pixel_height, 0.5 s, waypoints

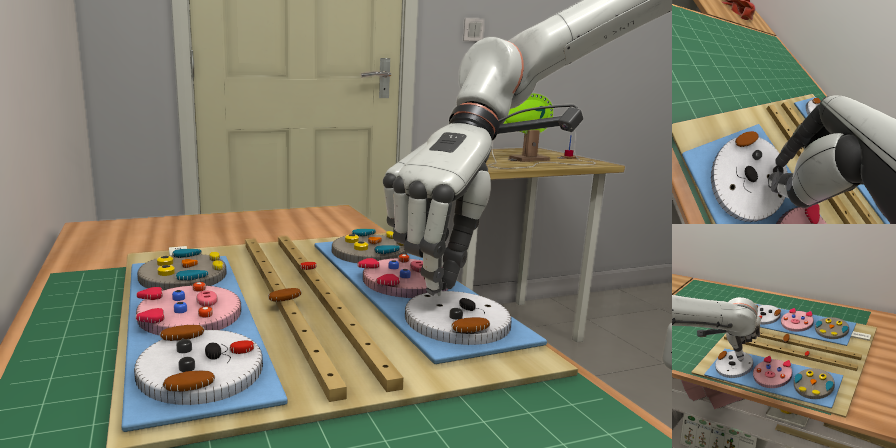R 134 250 675, -5 100 -6, -66 -8 -75, 2, tips 21 50 177, 23 82 178, 9 64 91, -14 60 82, -31 59 74. Base. Camera 321, 0 26 96, 100 -1 0

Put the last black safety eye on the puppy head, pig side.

R440282061500500500498t500508498i501493498m500500500r500500500l500500500
